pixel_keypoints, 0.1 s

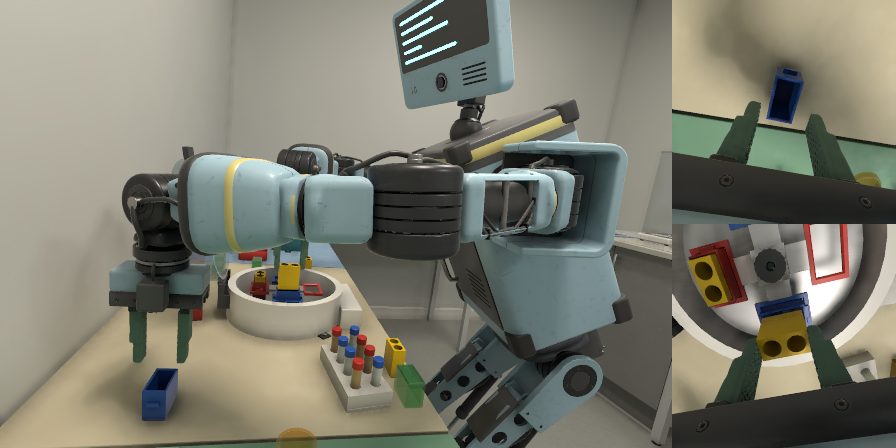R -101 85 761, -9 98 17, 98 6 20, 44. L -239 175 477, -10 98 17, 99 8 15, 44. Base. Camera 366, 10 -98 -17

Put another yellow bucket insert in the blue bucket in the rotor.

R456485504441565505466565502 L327563500 B500500500
